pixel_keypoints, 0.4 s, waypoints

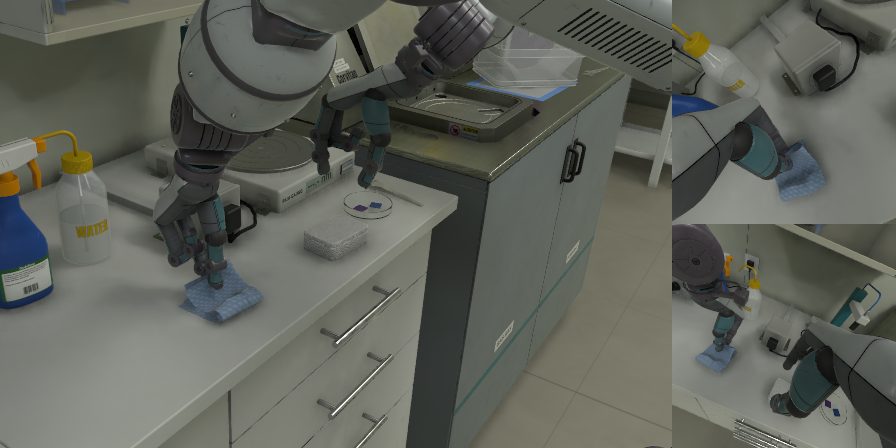R 13 -82 1103, -17 94 29, -83 -29 47, 31, tips 21 22 154, 22 93 155, 9 54 93. L -181 72 1059, 23 93 27, 80 -3 -61, 0, tips 21 -46 154, 25 -64 155, 9 -56 79. Camera 594, 5 -89 -46

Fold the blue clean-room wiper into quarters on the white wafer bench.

R522295500t500500500i499500500m500500500 L346452499379571493362571504t500518500i497479501m500501513
